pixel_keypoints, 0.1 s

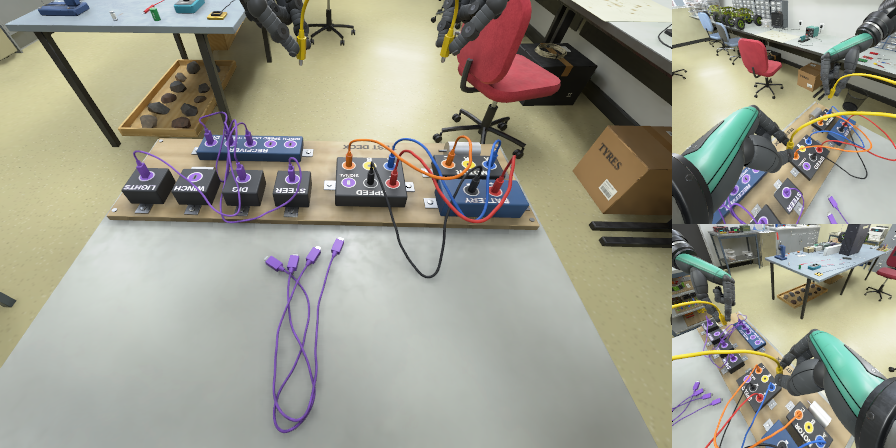R 148 -237 385, -48 74 47, -49 -67 56, 0, tips 13 36 125, 16 58 126, 7 45 64, -10 43 56, -22 42 52. L -50 -229 376, 50 74 45, -51 67 -54, 0, tips 15 -37 124, 16 -57 127, 7 -44 63, -10 -43 56, -22 -42 51. Base. Head 0 40. Camera 398, 0 -64 -77

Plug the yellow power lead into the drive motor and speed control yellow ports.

R688100504621227507611222500t502509498i501490497m500499500r500500499l501500500 L400101504t502489496i501511497m500500500r500500500l500500500 E501500
